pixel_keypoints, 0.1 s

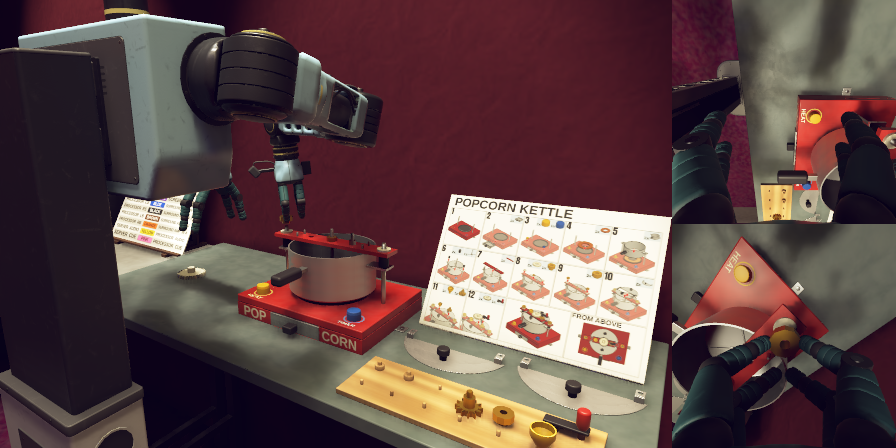R -101 -24 1177, 10 96 26, -17 -24 96, 25, tips 19 -19 131, 19 22 131, -19 9 127, -19 -10 128. L -262 -9 1054, 1 97 25, 58 -21 79, 112, tips 19 66 131, 19 -66 131, -19 -66 131, -19 66 131. Base. Camera 1301, -1 -97 -25

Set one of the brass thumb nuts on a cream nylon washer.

R451411500458487506456483494t500507498i500489497m500501501r500499500 L374409500400483500353502500t500500500i500500500m500500500r500500500 B500500500
